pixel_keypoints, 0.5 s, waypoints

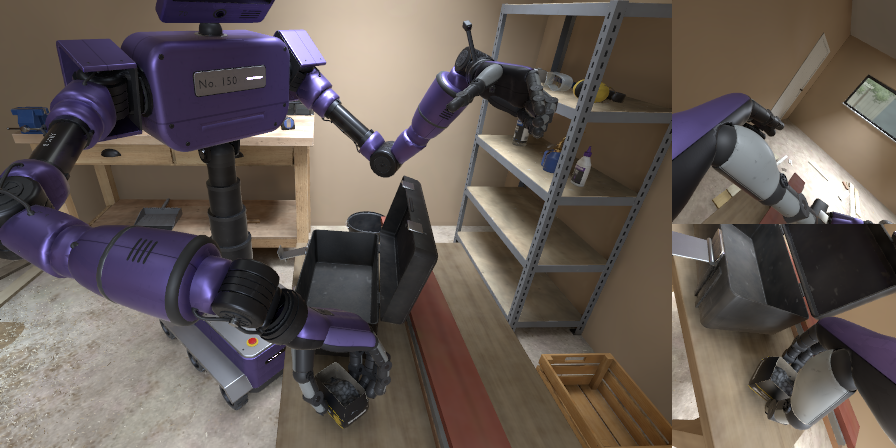R 6 341 778, 14 95 29, 78 -29 56, 66, tips 26 37 217, 37 129 220, 7 129 219, -22 127 212, -48 128 191. L 386 -281 920, -53 66 -54, -82 -24 51, 168, tips 26 18 216, 37 -182 218, 7 -183 219, -22 -184 213, -49 -181 180. Camera 733, 2 -87 -49

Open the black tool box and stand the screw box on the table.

R493673506488761511515733500t499524495i499485498m500492498r500497499l500500500 L671292501619322501699331501
